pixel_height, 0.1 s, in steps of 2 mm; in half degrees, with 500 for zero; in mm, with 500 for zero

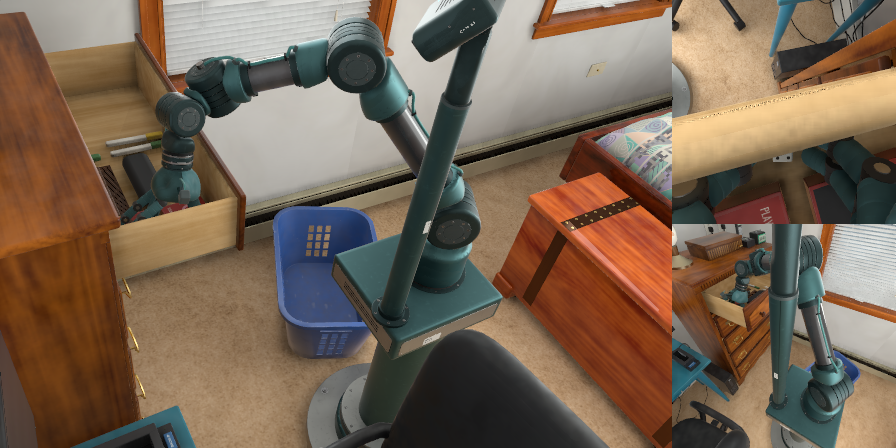R -206 924 895, -2 92 -39, -94 -15 -31, 27, tips 0 -24 145, 35 102 130, 12 21 147, -12 21 147, -35 102 130. Camera 1914, 9 68 72, 99 -13 0

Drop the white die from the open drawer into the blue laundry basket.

R172235495500500500497t500503501i500500500m500498501r500498501l500500500
